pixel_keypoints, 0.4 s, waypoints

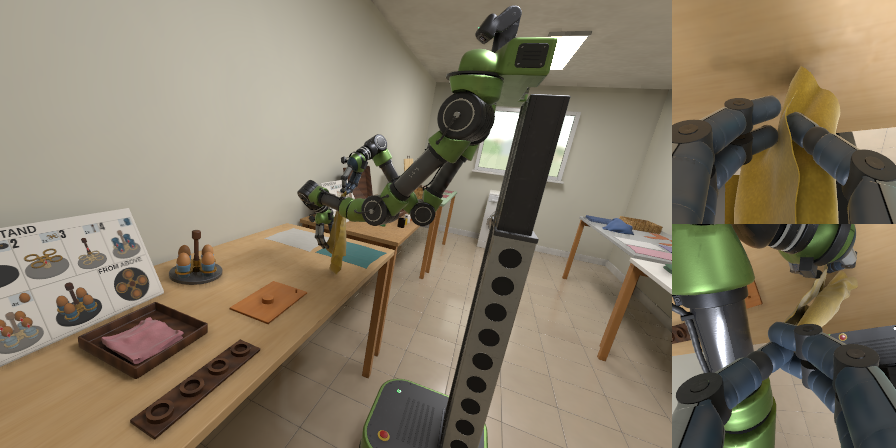R 36 -136 1265, -40 92 2, 53 22 82, 0, tips 0 -2 144, 12 -2 146, -12 2 148. L -37 86 1342, 10 99 3, 69 -9 72, 2, tips 0 8 146, 12 -11 147, -12 -11 147. Base. Camera 1381, 11 -96 -26

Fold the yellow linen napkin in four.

R520406500t500522487i500483490m500479488 L488487502491528499490530505t500492500i500509500m500509500 B500500500
